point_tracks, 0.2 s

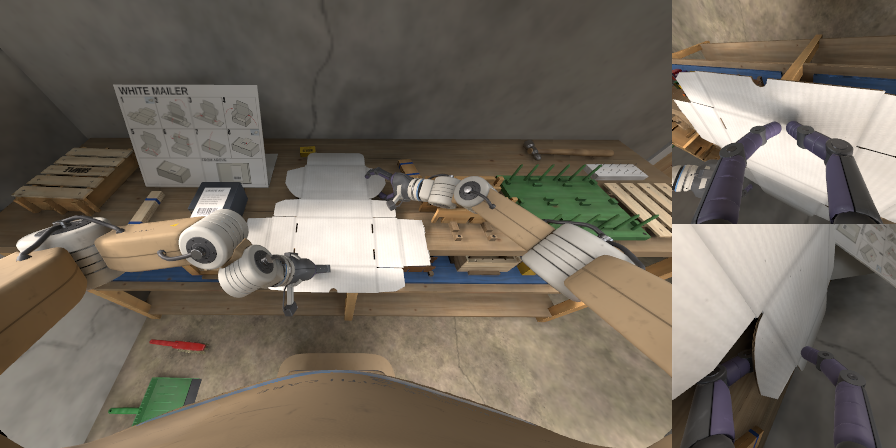R 115 -129 720, -66 -22 72, -39 -72 -58, 40, tips 0 -29 146, 0 28 147. L -43 117 569, 41 18 89, -91 17 39, 5, tips 0 11 146, 0 -11 147. Base. Head 0 52. Camera 534, 0 -61 -79
0: (403.5, 187.0, 0.634)
1: (373.4, 190.4, 0.738)
2: (367.9, 175.1, 0.703)
3: (0.000, -0.029, 0.146)
4: (0.000, 0.028, 0.147)
10: (290.3, 269.5, 0.462)
11: (314.0, 269.6, 0.574)
12: (322.6, 268.8, 0.564)
13: (0.000, 0.011, 0.146)
14: (0.000, -0.011, 0.147)
base: (0.000, 0.000, 0.000)
head: (-0.001, 0.909)

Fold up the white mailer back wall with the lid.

0: (396.9, 186.9, 0.637)
1: (367.9, 189.7, 0.741)
2: (361.8, 174.9, 0.705)
10: (292.6, 265.8, 0.456)
11: (315.1, 264.3, 0.570)
12: (324.1, 262.9, 0.561)
13: (0.000, 0.011, 0.147)
